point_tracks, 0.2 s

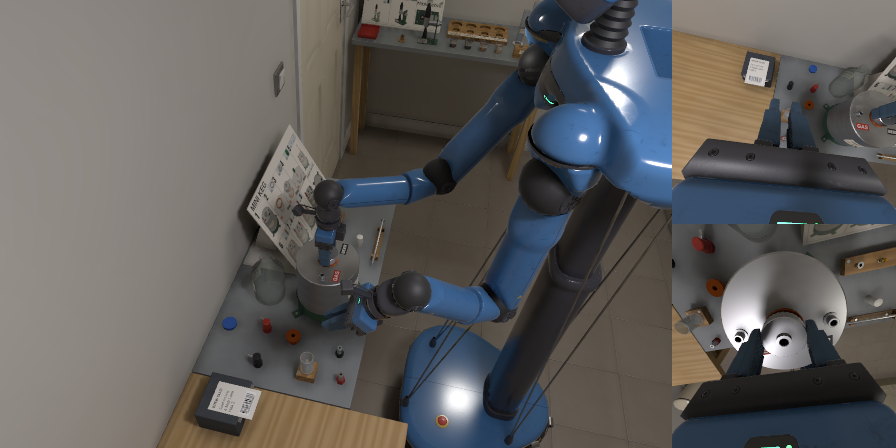R -23 80 1479, -2 68 73, 24 -71 66, 57. L -11 211 1163, -71 37 61, 21 -71 67, 15. Base. Camera 1355, 2 -68 -73
0: (327.1, 222.4, 1.391)
1: (323.3, 262.3, 1.454)
2: (330.1, 241.7, 1.504)
10: (371.0, 304.7, 1.091)
11: (331.6, 313.2, 1.175)
12: (328.2, 326.3, 1.152)
base: (0.000, 0.000, 0.000)

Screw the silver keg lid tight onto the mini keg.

0: (327.2, 224.3, 1.396)
1: (323.8, 262.6, 1.462)
2: (329.7, 244.7, 1.506)
10: (371.1, 304.7, 1.090)
11: (331.7, 313.2, 1.175)
12: (328.2, 326.3, 1.152)
